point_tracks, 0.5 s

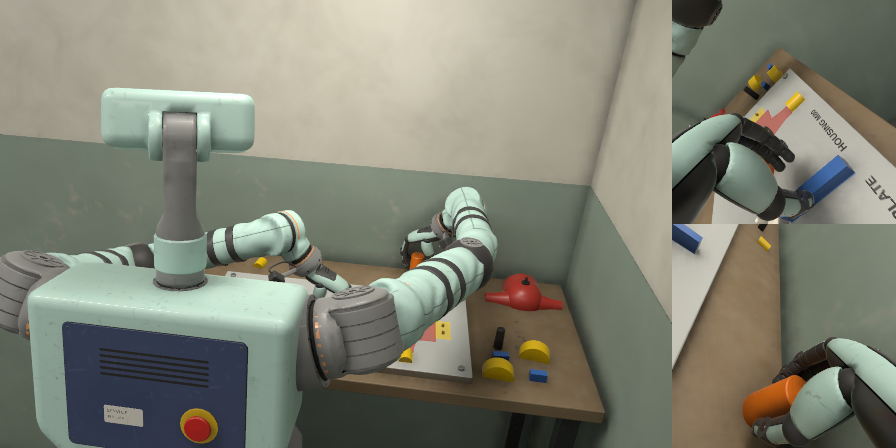R 187 97 1436, -4 89 46, -79 -31 53, 32, tips 13 14 105, 18 59 105, 4 59 105. L -4 182 1187, 0 90 44, -100 -2 6, 31, tips 13 -17 105, 18 -61 105, 3 -61 105. Base. Camera 760, 4 -89 -45
0: (420.3, 218.9, 1.380)
1: (424.7, 268.6, 1.422)
2: (405.5, 260.9, 1.449)
3: (0.013, 0.014, 0.105)
4: (0.018, 0.059, 0.105)
5: (0.004, 0.059, 0.105)
10: (332.3, 263.3, 1.134)
11: (319.5, 316.8, 1.189)
12: (346.0, 317.6, 1.186)
13: (0.013, -0.017, 0.105)
14: (0.018, -0.061, 0.105)
15: (0.003, -0.061, 0.105)
base: (0.000, 0.000, 0.000)

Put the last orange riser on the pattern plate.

0: (420.2, 218.9, 1.380)
1: (421.1, 267.2, 1.426)
2: (408.9, 262.3, 1.444)
3: (0.013, 0.023, 0.104)
4: (0.018, 0.053, 0.105)
5: (0.003, 0.056, 0.105)
10: (332.4, 263.3, 1.134)
11: (319.5, 316.8, 1.189)
12: (346.1, 317.6, 1.186)
14: (0.018, -0.061, 0.106)
